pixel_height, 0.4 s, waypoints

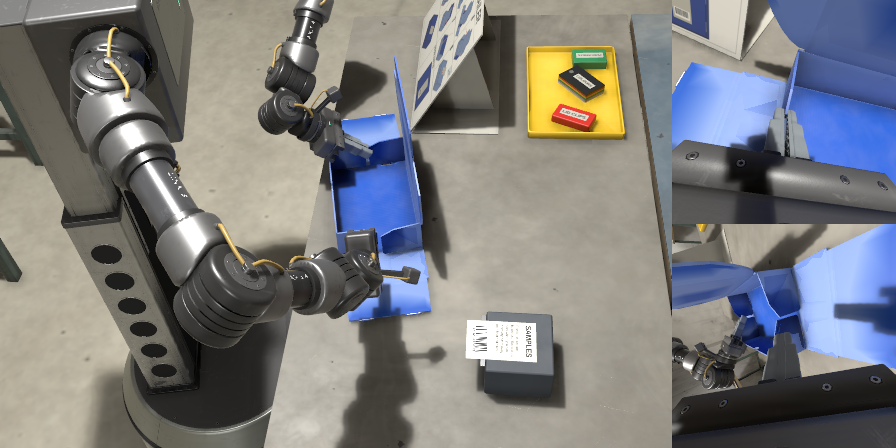R -58 1154 954, 12 61 78, 5 78 -62, 0. L -68 1213 1278, 76 64 6, 8 -1 -100, 2. Base. Camera 1259, -8 75 66, 99 11 0

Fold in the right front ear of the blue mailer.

R381301067501502499501 L365149044493500500498
